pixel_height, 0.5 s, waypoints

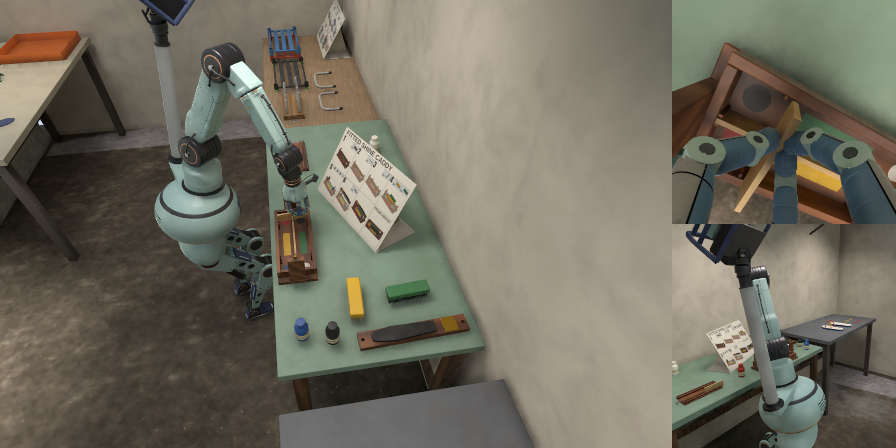R -143 1041 1045, 7 100 2, 13 1 -99, 0, tips 0 -12 145, 6 4 144, -4 4 145. Base. Camera 1139, 0 73 69, 100 1 0

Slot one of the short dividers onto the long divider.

R298213088498501498537t500529480i468481467m532480465 B500500500
